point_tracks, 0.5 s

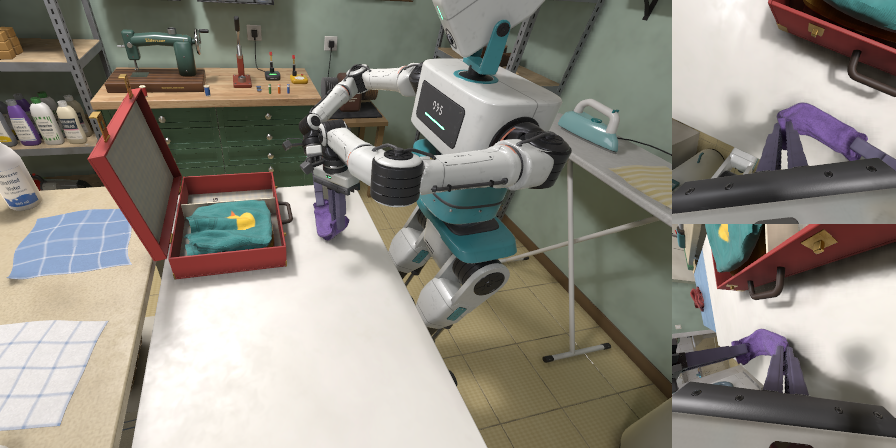R -50 -67 1104, 13 98 -14, -4 14 99, 4. L 7 -1 989, 5 84 53, -70 -35 62, 9. Base. Camera 681, 7 -77 -63
0: (314.7, 165.2, 1.120)
1: (319.2, 201.1, 1.092)
2: (319.2, 202.6, 1.116)
10: (335.3, 184.0, 0.925)
11: (333.8, 220.7, 0.998)
12: (341.0, 224.3, 0.980)
base: (0.000, 0.000, 0.000)

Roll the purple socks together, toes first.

0: (314.7, 165.2, 1.120)
1: (319.2, 201.2, 1.094)
2: (319.2, 202.5, 1.114)
10: (326.2, 179.8, 0.945)
11: (329.4, 218.4, 1.007)
12: (335.7, 220.8, 0.987)
